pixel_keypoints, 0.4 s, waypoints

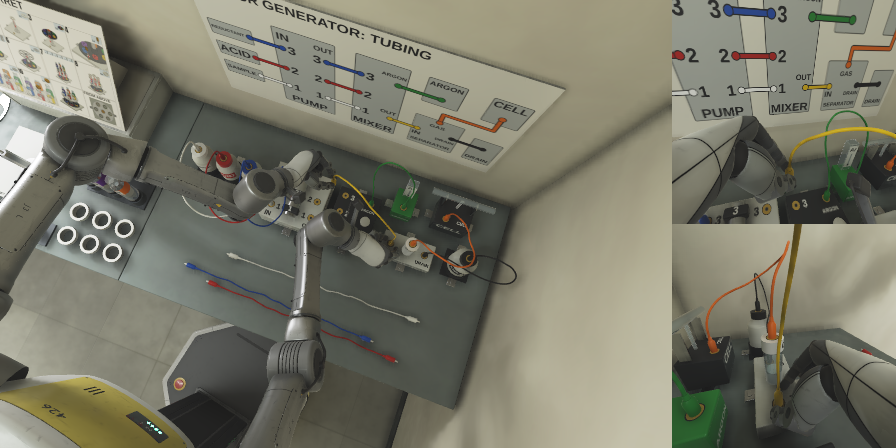R 151 55 1198, 47 -11 88, 62 74 -23, 14, tips 15 30 134, 16 72 136, 7 47 78, -11 44 70. L -12 -111 1078, 57 30 77, -26 95 -18, 0, tips 17 -39 134, 17 -61 137, 7 -48 68, -11 -47 60. Base. Camera 1231, 0 -23 -97

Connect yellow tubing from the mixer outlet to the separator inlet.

R533541485548524485554535487t500499500i500499500m500500502r500500501 L464403500t505487496i502514496m500501500r500500500
